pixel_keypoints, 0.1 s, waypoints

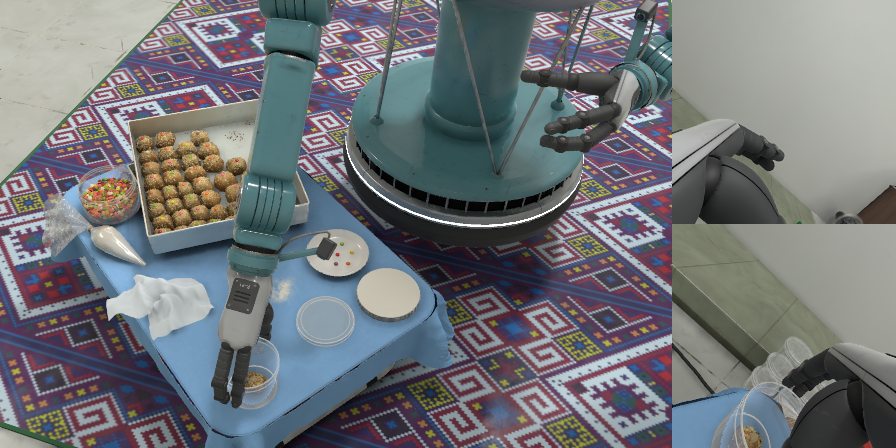R -116 188 916, -4 74 67, -32 62 -71, 94, tips 15 -8 124, 21 101 125, 4 101 125. L 250 -147 835, -100 0 -5, -3 -71 70, 96, tips 15 12 123, 21 -106 124, 4 -106 125. Camera 851, 2 -70 -72

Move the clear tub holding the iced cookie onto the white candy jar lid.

R409620500429664497396755504t500506500i500494500m500493500 L798320499692279500715363500
